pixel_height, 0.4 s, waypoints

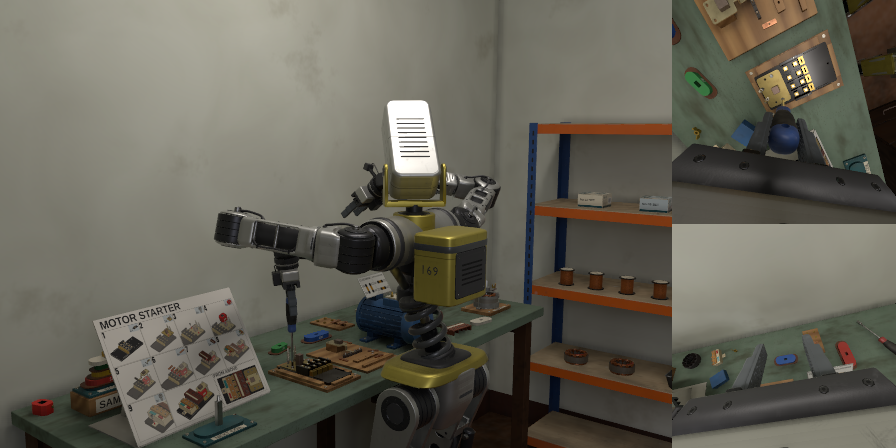R 48 293 2268, -59 62 52, 66 0 75, 50. L -124 525 1961, 10 100 3, 19 1 -98, 32. Base. Camera 717, 0 14 99, 100 0 0

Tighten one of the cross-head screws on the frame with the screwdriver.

R350212424 L291310188501611500491 B500500500
